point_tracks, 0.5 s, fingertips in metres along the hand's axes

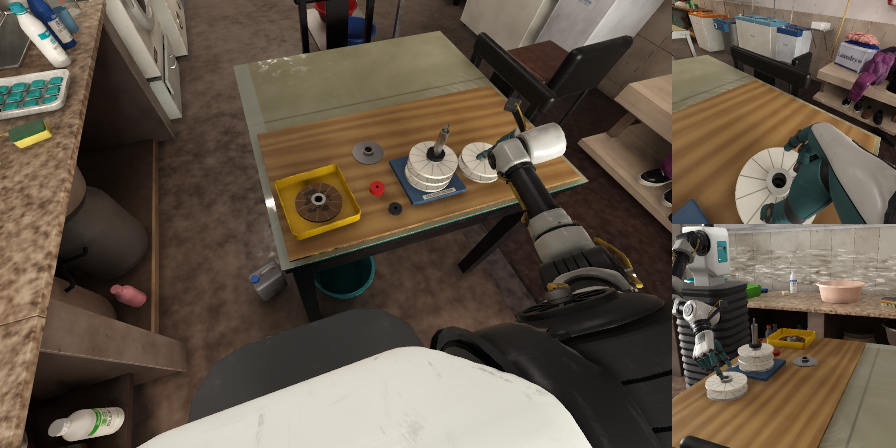R 444 -216 810, -31 10 95, 79 -53 31, 52, tips 15 1 124, 15 92 126, 6 43 74, -10 40 66, -21 39 60. Base. Camera 670, 0 -51 -86
0: (530.8, 130.4, 0.697)
1: (482.4, 153.2, 0.799)
2: (498.1, 142.0, 0.822)
3 thumb: (0.015, 0.001, 0.124)
4 index: (0.015, 0.092, 0.126)
5 middle: (0.006, 0.043, 0.074)
6 ring: (-0.010, 0.040, 0.066)
7 little: (-0.021, 0.039, 0.060)
base: (0.000, 0.000, 0.000)

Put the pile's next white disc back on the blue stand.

0: (526.4, 136.9, 0.714)
1: (481.6, 157.0, 0.819)
2: (493.3, 148.6, 0.836)
3 thumb: (0.015, 0.013, 0.124)
4 index: (0.015, 0.081, 0.126)
5 middle: (0.006, 0.044, 0.073)
6 ring: (-0.010, 0.041, 0.066)
